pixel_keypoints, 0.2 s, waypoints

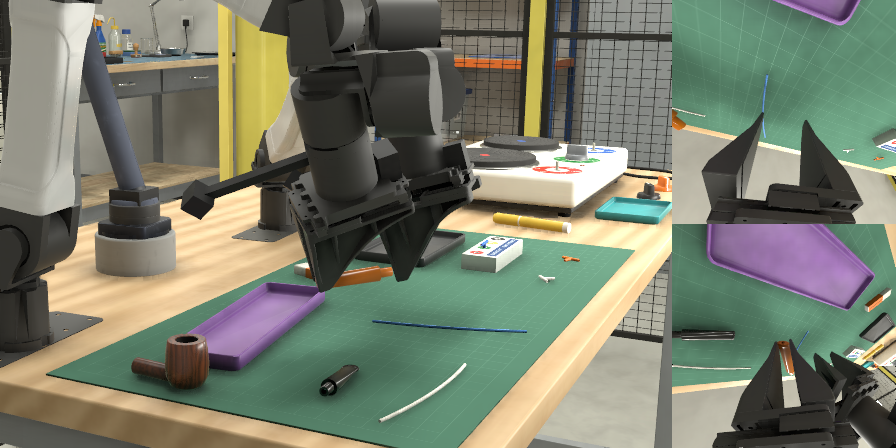R -14 49 965, 19 79 59, -31 -52 80, 15. L 73 42 1088, 27 95 15, 24 -22 95, 51. Camera 322, 1 -98 -21

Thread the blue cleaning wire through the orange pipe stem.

R448415494483577503477546499 L535404492571554493559580492
